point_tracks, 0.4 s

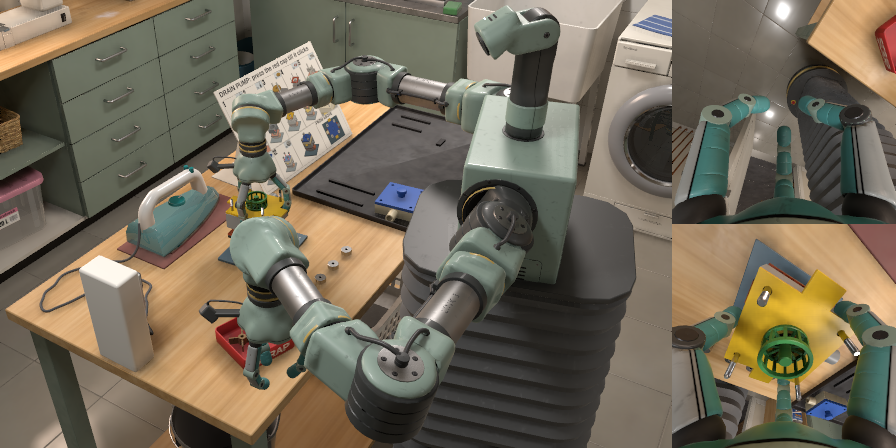R -181 -36 1704, 0 82 57, 43 -51 74, 108, tips 0 -56 147, 58 33 147, -55 31 147. L -95 224 1142, 0 82 57, -49 -49 72, 37, tips 0 27 146, 23 -13 146, -23 -13 146. Base. Camera 1060, 0 -82 -57
0: (253.1, 162.0, 1.636)
1: (241.7, 221.6, 1.656)
2: (270.3, 193.9, 1.752)
3: (0.000, -0.056, 0.147)
4: (0.058, 0.033, 0.147)
5: (-0.055, 0.031, 0.147)
10: (268.7, 309.5, 1.074)
11: (265.1, 356.8, 1.163)
12: (281.2, 380.5, 1.122)
13: (0.000, 0.027, 0.146)
14: (0.023, -0.013, 0.146)
15: (-0.023, -0.013, 0.146)
base: (0.000, 0.000, 0.000)

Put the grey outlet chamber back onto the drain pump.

0: (253.3, 166.1, 1.642)
1: (243.7, 223.8, 1.668)
2: (268.9, 199.2, 1.752)
3: (0.000, -0.032, 0.144)
4: (0.005, 0.014, 0.138)
5: (-0.004, 0.012, 0.136)
10: (268.8, 309.5, 1.074)
11: (265.2, 356.9, 1.163)
12: (281.2, 380.5, 1.122)
13: (0.000, 0.026, 0.146)
